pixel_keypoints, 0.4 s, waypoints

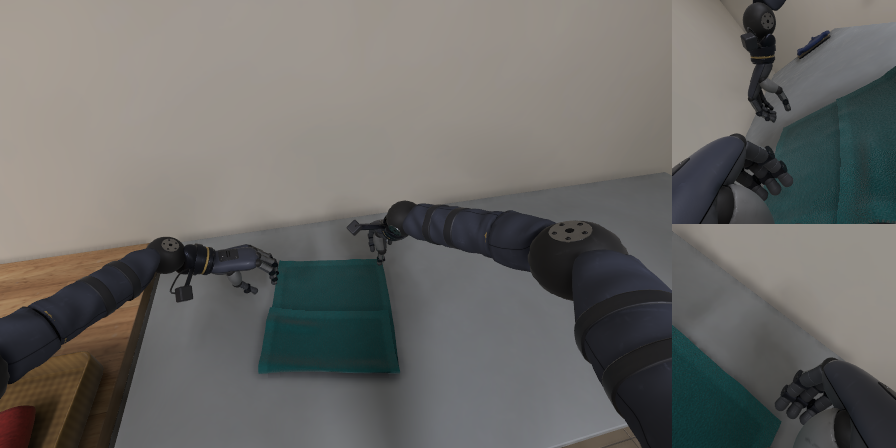R 111 80 840, 1 79 61, -16 -61 78, 36, tips 15 21 124, 21 72 125, 4 72 125, -12 73 122, -28 75 109. L -174 144 742, 34 65 68, -86 50 -4, 36, tips 15 -21 124, 21 -72 125, 4 -72 125, -13 -73 122, -28 -75 109. Base. Head 0 40. Camera 1465, 0 -77 -64

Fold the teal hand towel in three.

R543490500543552504537534496t500500500i500500500m500500500r500500500l500500500 L420513548426572534445547567t500499500i500500500m500500500r500500500l500500500 B500500500
